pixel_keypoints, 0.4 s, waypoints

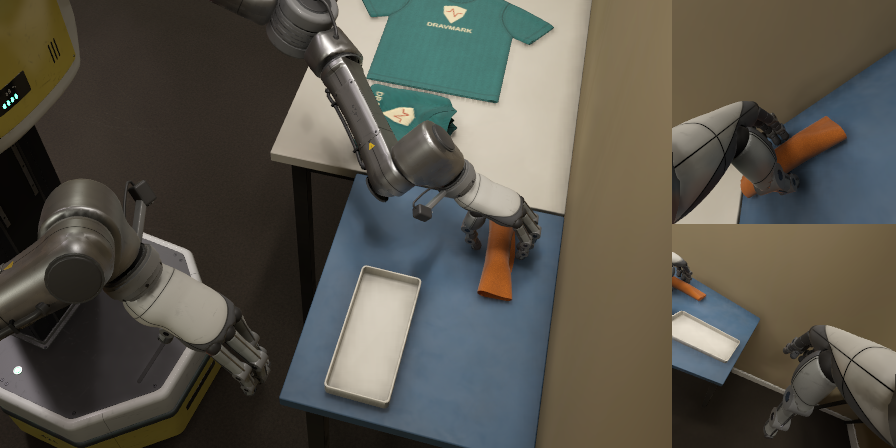R -144 146 900, 0 60 80, 91 32 -24, 104, tips 9 -10 133, 25 112 135, 7 113 135, -11 113 131. L 271 38 1281, 17 62 77, -96 -8 28, 57, tips 13 -15 134, 25 -87 136, 6 -88 135, -11 -89 131. Camera 1876, 0 -60 -80

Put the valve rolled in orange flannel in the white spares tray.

R363605500333656500424713500 L659464500640529499679534502t501493500i500507500m500507500r500507500
